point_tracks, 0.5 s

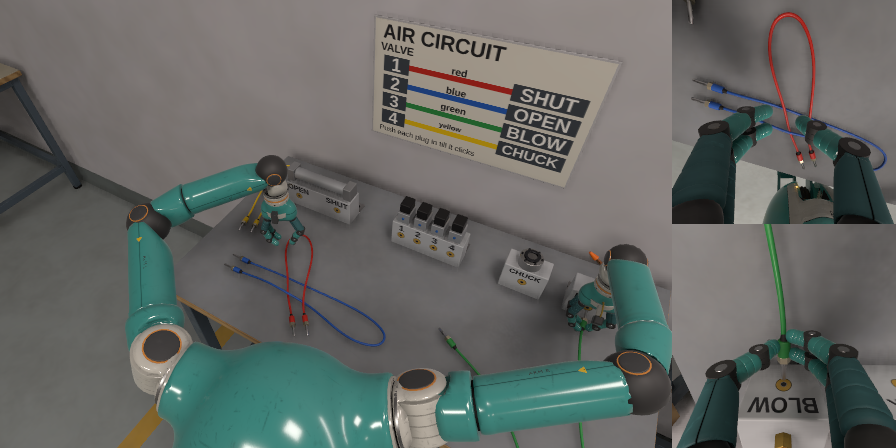R 590 239 1065, 4 70 72, -89 -31 35, 6, tips 0 -12 144, 12 10 146, -12 12 146. L -137 40 1191, 4 69 72, 98 11 -16, 25, tips 0 21 146, 12 -20 147, -12 -20 147. Base. Camera 1015, -4 -69 -72
0: (602.5, 294.1, 0.979)
1: (589.0, 325.7, 1.061)
2: (577.1, 321.4, 1.070)
3: (0.000, -0.012, 0.144)
4: (0.012, 0.010, 0.146)
5: (-0.012, 0.012, 0.146)
10: (277.5, 205.7, 1.104)
11: (291.6, 238.9, 1.187)
12: (275.4, 237.0, 1.194)
13: (0.000, 0.021, 0.146)
14: (0.012, -0.020, 0.147)
15: (-0.012, -0.020, 0.147)
base: (0.000, 0.000, 0.000)

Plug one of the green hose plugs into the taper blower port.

0: (604.8, 284.7, 0.996)
1: (590.0, 316.1, 1.078)
2: (581.1, 313.0, 1.085)
3: (0.000, 0.011, 0.131)
4: (0.012, -0.008, 0.137)
5: (-0.012, -0.009, 0.136)
10: (277.5, 205.7, 1.104)
11: (291.6, 239.0, 1.187)
12: (275.3, 237.1, 1.194)
13: (0.000, 0.022, 0.146)
